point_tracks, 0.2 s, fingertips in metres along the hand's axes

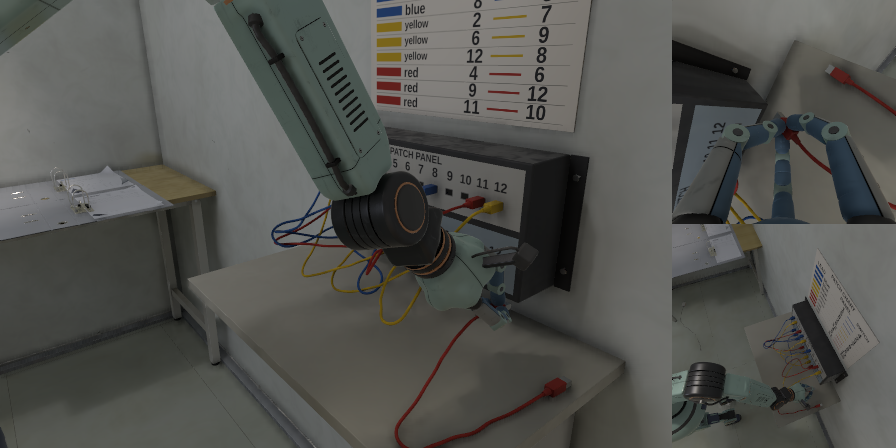R 206 104 638, 65 46 61, -53 85 -8, 6, tips 0 -7 145, 12 5 146, -13 5 146. Base. Camera 414, -3 -94 -34
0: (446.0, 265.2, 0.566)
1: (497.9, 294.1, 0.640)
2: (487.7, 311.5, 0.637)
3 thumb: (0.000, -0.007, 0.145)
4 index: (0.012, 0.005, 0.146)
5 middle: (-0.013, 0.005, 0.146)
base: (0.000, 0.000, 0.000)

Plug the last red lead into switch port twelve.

0: (419.7, 246.2, 0.578)
1: (471.4, 275.6, 0.655)
2: (464.3, 288.7, 0.653)
3 thumb: (0.000, -0.003, 0.143)
4 index: (-0.002, 0.001, 0.139)
5 middle: (0.001, 0.001, 0.139)
